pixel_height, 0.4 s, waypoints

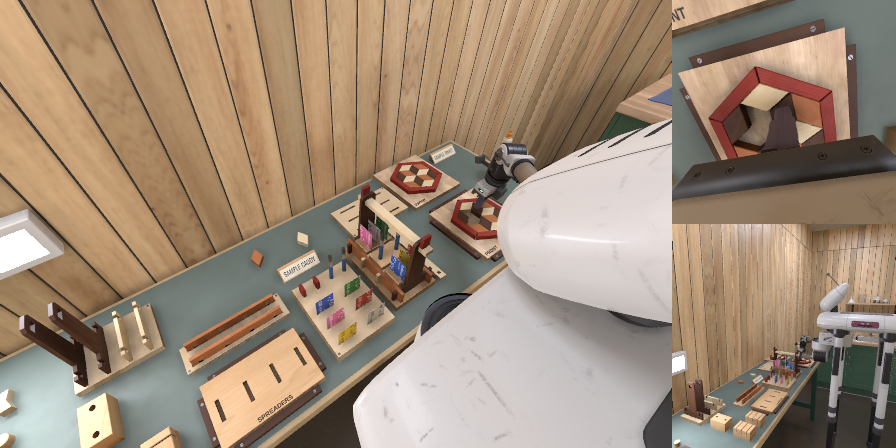R 454 760 802, -9 99 14, 82 0 57, 0. Base. Camera 809, -3 72 69, 100 4 0

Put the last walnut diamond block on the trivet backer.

R476195080500501500540 B500500500
